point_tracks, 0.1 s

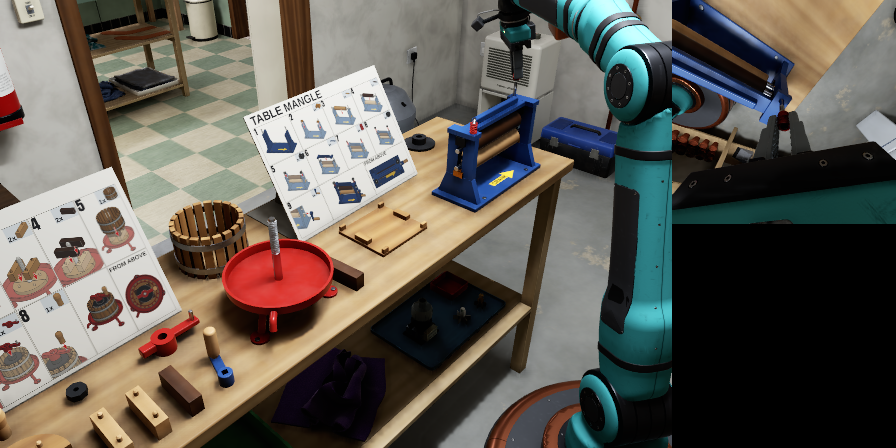R 449 -377 1480, 22 82 54, 0 -55 84, 15. Base. Camera 765, -4 -83 -55
0: (513.2, 22.6, 1.416)
1: (517.7, 73.2, 1.465)
2: (514.2, 68.4, 1.495)
base: (0.000, 0.000, 0.000)

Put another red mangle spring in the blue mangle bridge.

0: (512.9, 23.4, 1.415)
1: (516.7, 73.0, 1.471)
2: (514.6, 70.2, 1.488)
